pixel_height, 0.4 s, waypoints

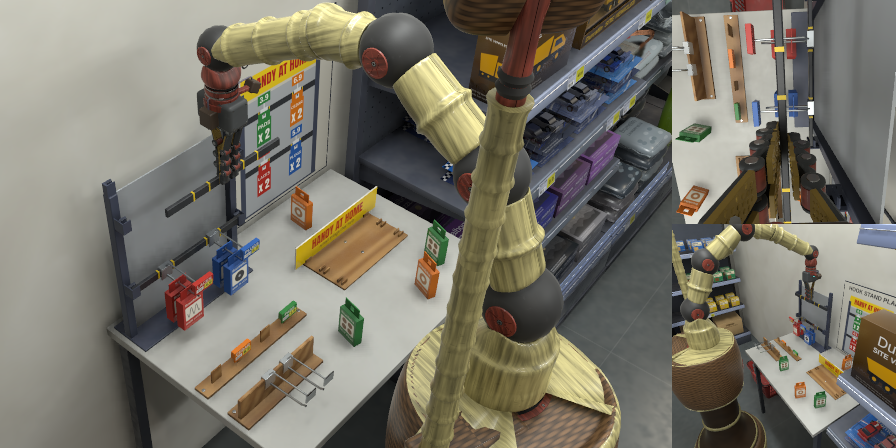R -165 1064 1362, 0 100 0, -78 0 63, 7. Camera 1447, 4 66 75, 100 -6 0

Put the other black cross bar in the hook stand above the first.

R186169393501500501493
